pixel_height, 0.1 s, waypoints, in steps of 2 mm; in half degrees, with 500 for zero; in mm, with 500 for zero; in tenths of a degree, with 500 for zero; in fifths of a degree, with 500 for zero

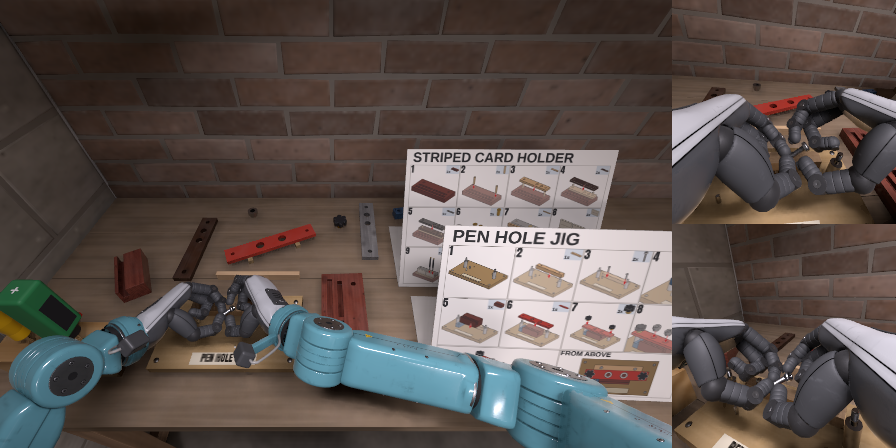R -190 479 264, -77 64 3, -13 -20 97, 7, tips 17 31 107, 18 63 108, 6 44 74. L -192 485 263, 73 67 15, 20 0 -98, 0, tips 18 -37 106, 20 -51 108, 6 -45 64. Base. Head 0 45. Camera 1442, 0 70 71, 100 0 0

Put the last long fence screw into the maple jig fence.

R226312481500500502500t500500500m500500500 L225314479500500501500t501498498i500503498m500500501 B500500500
